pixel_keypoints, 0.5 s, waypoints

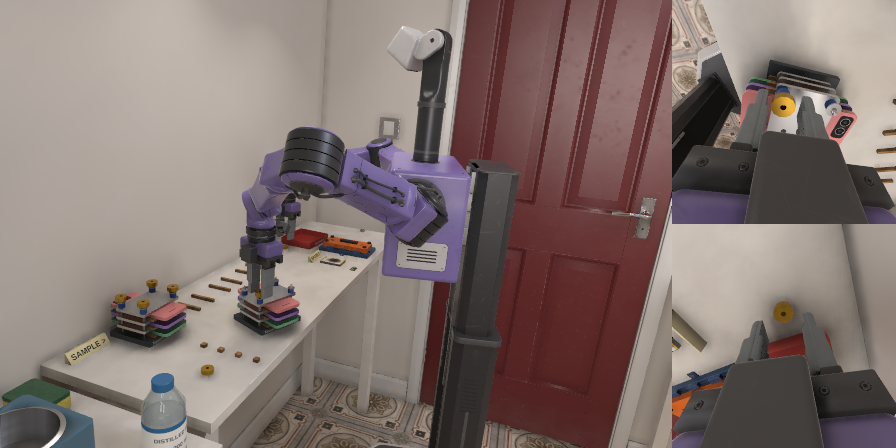R -181 38 1737, -7 96 27, -80 -21 56, 40. L -175 152 1127, -6 96 26, -76 -21 61, 34. Base. Camera 566, 6 -96 -27

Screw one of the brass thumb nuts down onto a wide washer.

R450466500 L425523500420592500428601501 B500500500
